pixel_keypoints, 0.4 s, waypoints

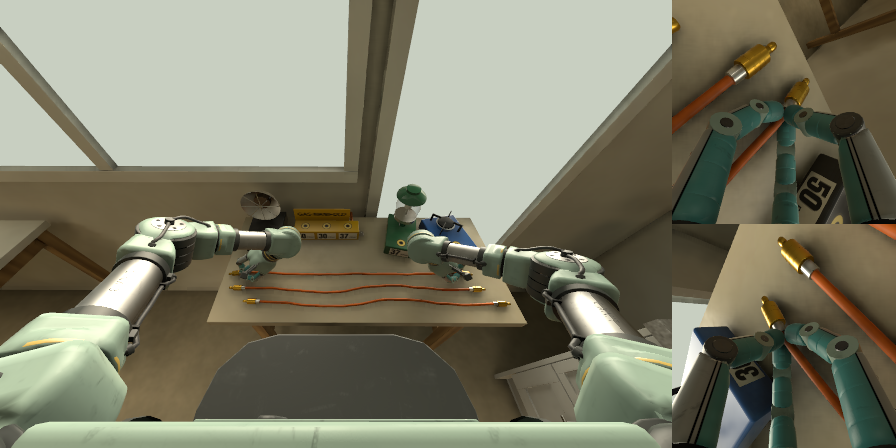R 408 161 763, 70 42 58, -70 53 48, 4, tips 0 -8 145, 11 3 147, -9 3 147. L -307 160 764, -71 47 53, -71 -47 -53, 4, tips 0 8 145, 10 -3 147, -10 -3 147. Base. Head 0 48. Camera 1523, 0 -67 -75

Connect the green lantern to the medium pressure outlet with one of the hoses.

R606539447624557455620559449t500505498i486495493m513495493 L427535446405556454409558447t500496498i488505493m513505493 B500500500
